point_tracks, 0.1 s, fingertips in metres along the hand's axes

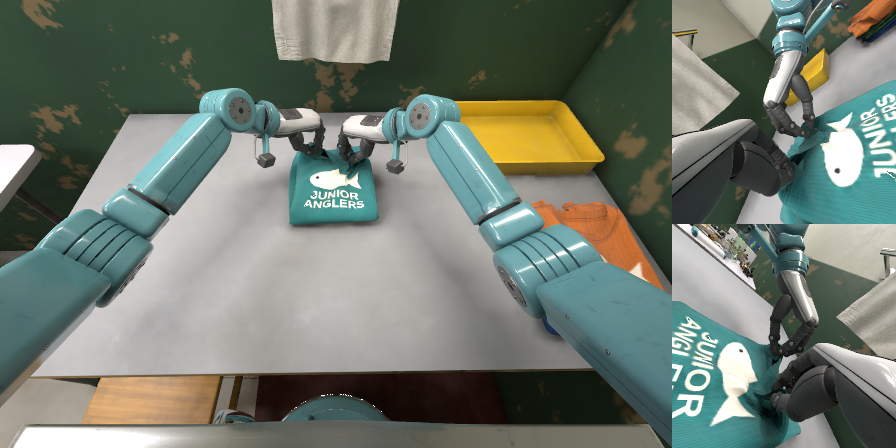R 34 -153 667, -17 38 91, -78 -61 11, 0, tips 17 41 123, 23 55 125, 4 54 124. L -51 -165 661, 17 37 91, -78 62 -10, 0, tips 15 -45 122, 18 -52 125, 4 -55 124. Base. Head 0 56. Camera 517, 0 -56 -83
0: (363.8, 117.8, 0.558)
1: (353.5, 157.9, 0.665)
2: (346.6, 152.7, 0.668)
3 thumb: (0.017, 0.041, 0.123)
4 index: (0.023, 0.055, 0.125)
5 middle: (0.004, 0.054, 0.124)
10: (296.8, 111.0, 0.552)
11: (308.9, 152.0, 0.660)
12: (315.9, 146.7, 0.662)
13 thumb: (0.015, -0.045, 0.122)
14 index: (0.018, -0.052, 0.125)
15 middle: (0.004, -0.055, 0.124)
base: (0.000, 0.000, 0.000)
head: (0.000, 0.980)

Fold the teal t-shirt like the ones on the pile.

0: (363.9, 117.6, 0.557)
1: (353.6, 157.7, 0.665)
2: (346.6, 152.5, 0.667)
3 thumb: (0.019, 0.063, 0.113)
4 index: (0.020, 0.039, 0.118)
5 middle: (0.005, 0.048, 0.121)
10: (296.8, 110.2, 0.550)
11: (308.9, 151.5, 0.658)
12: (315.9, 146.2, 0.660)
13 thumb: (0.018, -0.063, 0.113)
14 index: (0.020, -0.036, 0.118)
15 middle: (0.005, -0.047, 0.121)
head: (0.001, 0.978)
